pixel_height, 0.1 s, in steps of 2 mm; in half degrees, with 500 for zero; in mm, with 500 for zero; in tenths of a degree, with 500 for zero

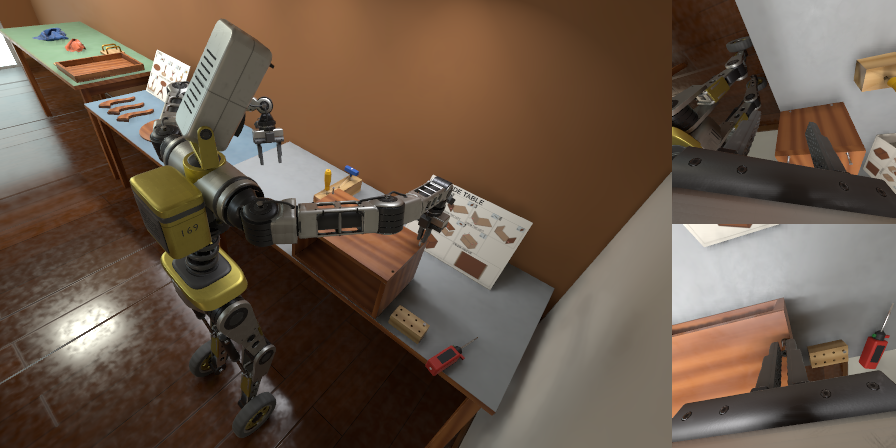R 374 795 857, 1 100 1, 76 0 -65, 9. L -187 747 1189, 13 94 -32, 93 0 36, 60. Base. Camera 1780, 6 66 75, 100 -9 0

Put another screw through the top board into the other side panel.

R421237492500500500514 L270160516 B500500500
